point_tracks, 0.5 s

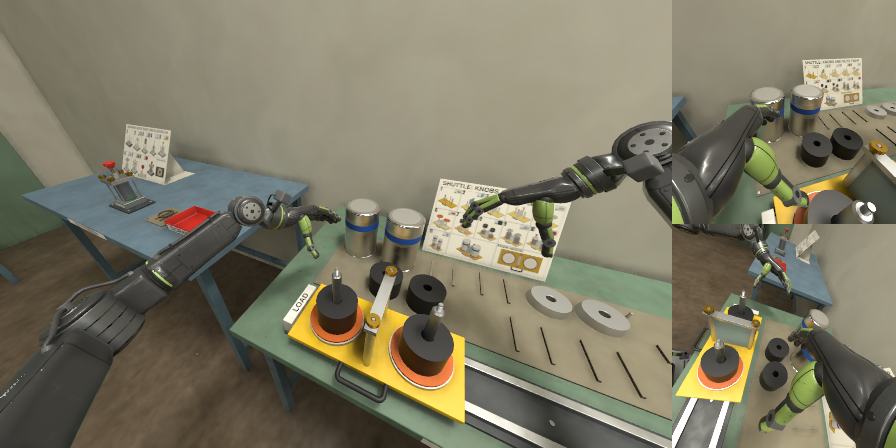R 337 29 454, -17 90 41, -77 -38 52, 96, tips 15 -24 117, 21 116 117, 3 117 119, -12 118 115, -28 114 95. L -21 34 613, 65 70 31, -38 65 -66, 96, tips 15 23 117, 21 -117 118, 4 -118 118, -12 -118 115, -28 -115 94. Base. Head 0 34. Camera 621, 0 -82 -57
0: (532.7, 179.5, 0.404)
1: (536.5, 250.0, 0.423)
2: (470.3, 226.2, 0.484)
3: (0.015, -0.024, 0.117)
4: (0.021, 0.116, 0.117)
5: (0.003, 0.117, 0.119)
6: (-0.012, 0.118, 0.115)
7: (-0.028, 0.114, 0.095)
10: (296.5, 203.7, 0.575)
11: (318.1, 251.0, 0.575)
12: (335.3, 221.8, 0.651)
13: (0.015, 0.023, 0.117)
14: (0.021, -0.117, 0.118)
15: (0.004, -0.118, 0.118)
16: (-0.012, -0.118, 0.115)
17: (-0.028, -0.115, 0.094)
base: (0.000, 0.000, 0.000)
head: (0.001, 0.600)

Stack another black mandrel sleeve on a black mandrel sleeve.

0: (532.8, 179.5, 0.404)
1: (536.7, 250.1, 0.423)
2: (470.4, 226.2, 0.483)
10: (296.5, 203.7, 0.575)
11: (318.1, 251.0, 0.574)
12: (335.3, 221.8, 0.651)
14: (0.021, -0.118, 0.117)
16: (-0.013, -0.118, 0.115)
base: (0.010, 0.015, -0.084)
head: (0.003, 0.600)
